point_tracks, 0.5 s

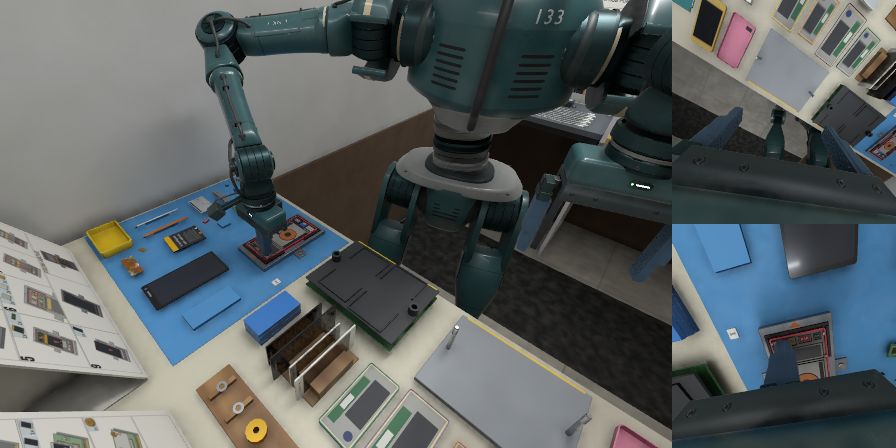R -155 54 727, -3 78 62, -72 -45 53, 0. L 288 34 389, -3 78 62, -92 -27 29, 110. Base. Camera 532, 3 -78 -62
0: (258.4, 202.8, 0.652)
1: (267.3, 249.7, 0.722)
2: (261.8, 245.3, 0.732)
10: (641.1, 160.6, 0.314)
11: (519.7, 236.6, 0.408)
12: (645.0, 269.2, 0.370)
base: (0.000, 0.000, 0.000)

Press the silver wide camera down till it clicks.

0: (258.5, 205.3, 0.656)
1: (267.3, 251.8, 0.725)
2: (261.8, 247.3, 0.736)
